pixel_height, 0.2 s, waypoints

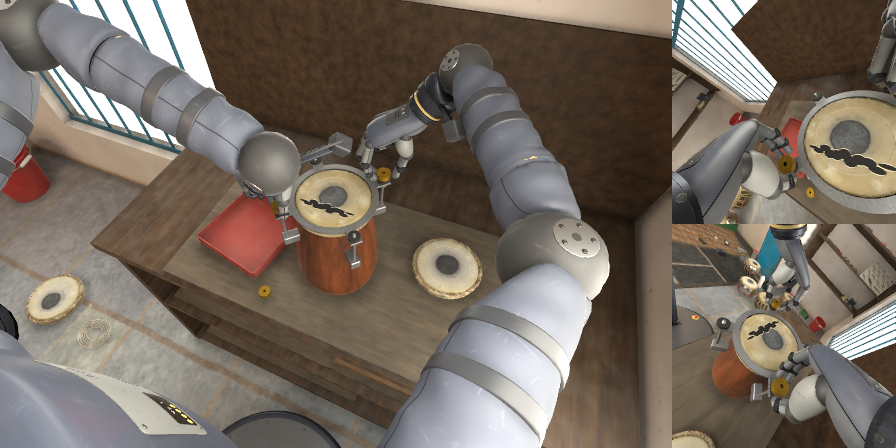R 69 494 488, 0 100 0, -100 0 9, 26, tips 14 26 125, 24 67 126, 6 67 126, -10 43 56, -22 42 51. L -121 494 416, 0 100 0, 42 0 -91, 26, tips 14 -26 125, 25 -66 126, 6 -67 125, -10 -43 56, -22 -42 51. Base. Camera 789, -3 80 60, 100 4 0

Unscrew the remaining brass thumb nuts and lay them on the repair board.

R383171295500545500501t500500500i500500500m500500500r500499500l500500500 L278203296500544500501t500500500i500500500m500500500r499500500l500500500 B500500500
